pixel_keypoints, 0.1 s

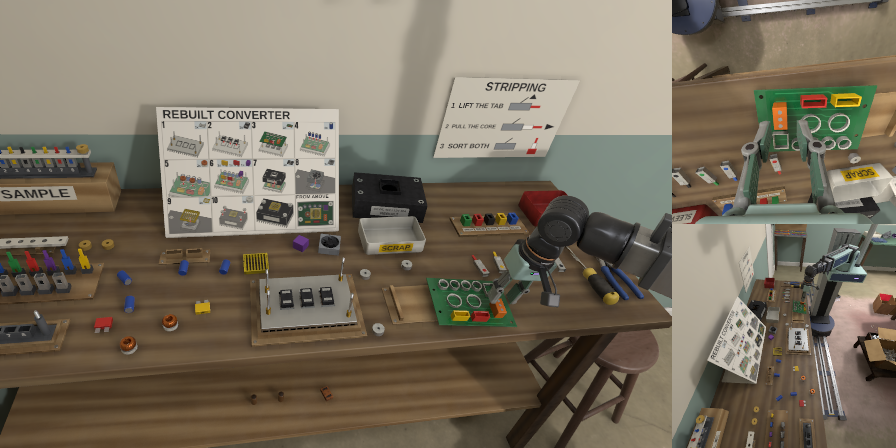R 354 150 945, -19 68 70, -98 -7 -20, 33. Base. Camera 753, 9 -76 -64

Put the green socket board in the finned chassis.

R692561513 B500500500
